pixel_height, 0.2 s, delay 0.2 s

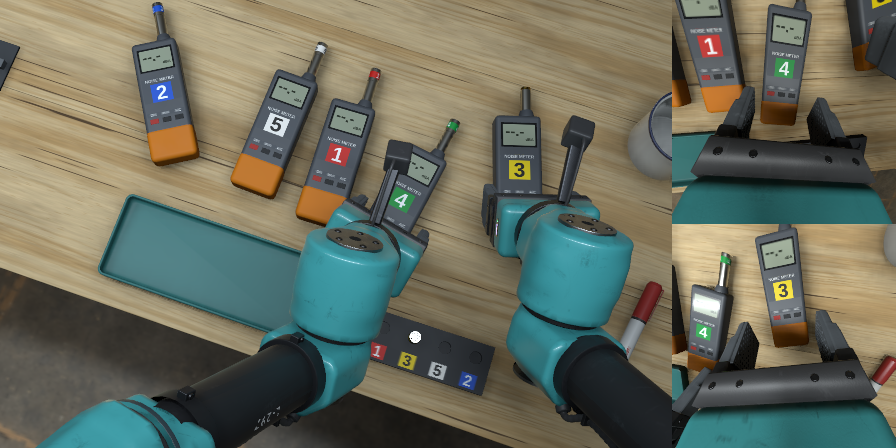R 208 849 202, 1 87 50, 100 1 -3, 71. L 54 852 175, 25 87 42, 86 0 -51, 66. Camera 920, 0 98 21, 100 0 0

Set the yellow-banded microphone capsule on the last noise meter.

R526203071 L382248083496527505459
